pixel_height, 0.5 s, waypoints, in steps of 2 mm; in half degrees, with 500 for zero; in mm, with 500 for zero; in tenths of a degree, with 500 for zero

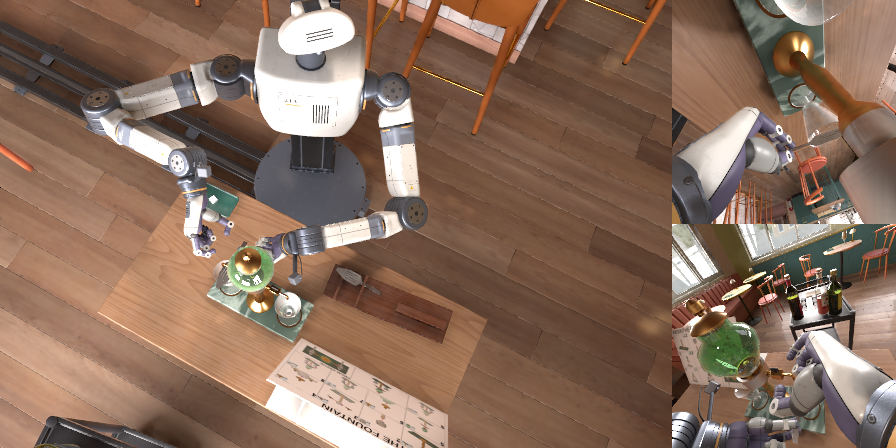R -218 1384 478, 69 57 -44, -54 0 -84, 26, tips 16 18 107, 16 76 107, 6 43 74, -10 40 66, -22 39 60. L -185 1530 511, -99 10 13, -10 -100 1, 0, tips 15 -39 124, 24 -51 126, 6 -52 125, -10 -42 56, -22 -41 51. Base. Camera 2407, 4 93 36, 100 -5 0

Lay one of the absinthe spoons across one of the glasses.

Rt500500500i500500500m500500500r500500500l500500500 L242250439500500500523t500510500i500484500m500488500r500501504l500501503 B500500500
